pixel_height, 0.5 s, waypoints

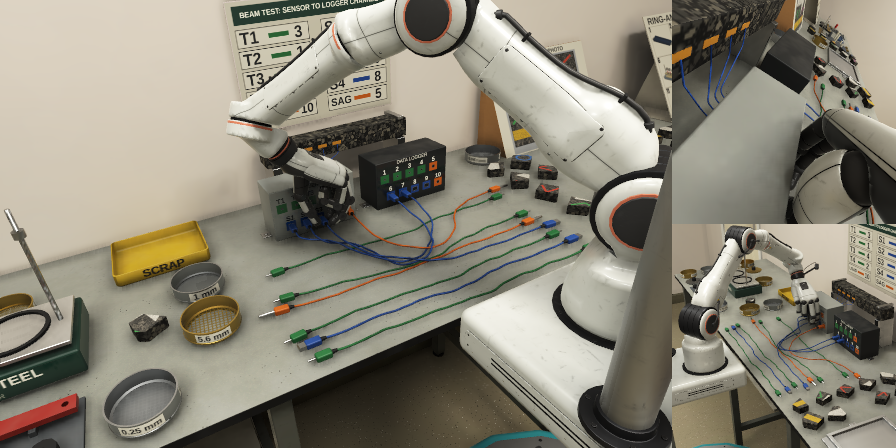R -71 495 922, -3 100 4, 94 1 35, 14, tips 23 49 175, 33 84 178, 9 85 177, -14 60 80, -31 60 72. Base. Camera 539, -4 49 87, 100 9 0

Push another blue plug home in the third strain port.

R322217043500500500486t500514496i500493497m500493497r500497507l502497505 B500500500
